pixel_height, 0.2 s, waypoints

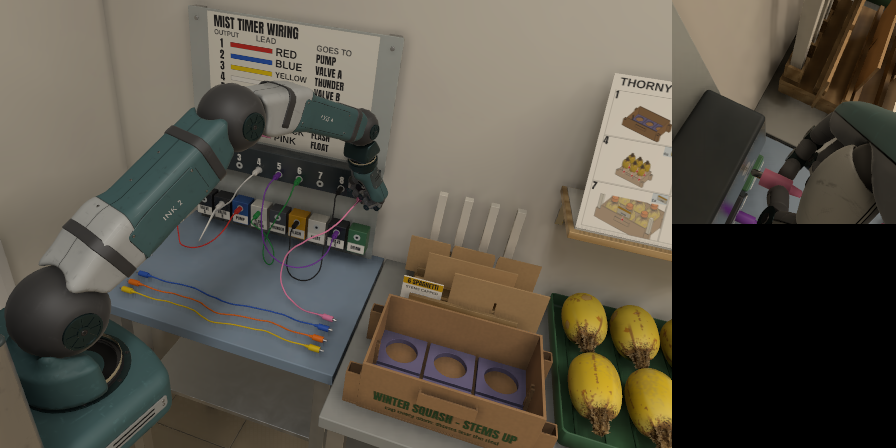R 102 573 1050, -36 78 51, 78 55 -29, 2, tips 19 34 106, 18 57 108, 7 45 62. Camera 779, 4 52 85, 100 -9 0

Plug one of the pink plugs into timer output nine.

R357199206500500500498t500507497i501494497m500500500
